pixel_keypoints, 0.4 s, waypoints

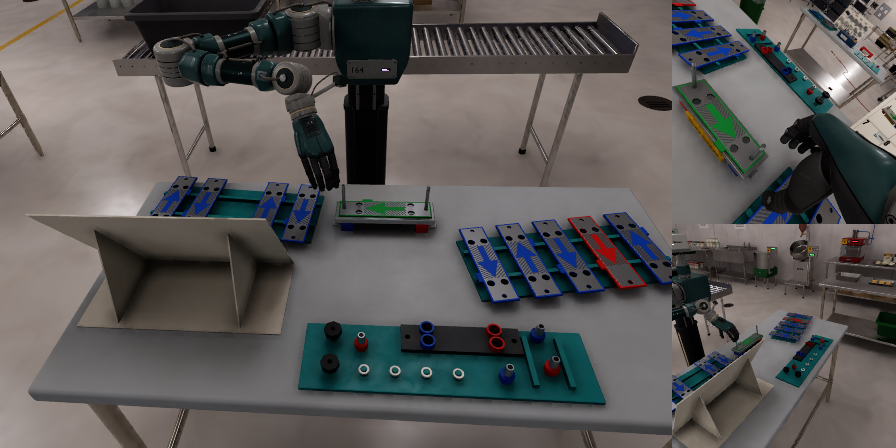R -19 -117 1059, 15 71 68, 31 62 -72, 67, tips 15 6 124, 21 88 126, 4 88 126, -12 88 122, -27 90 109. Base. Camera 751, -4 -75 -66

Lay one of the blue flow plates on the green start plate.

R416367533418418526438439544t500500500i500499500m500500500r500499500l500500500 B500500500
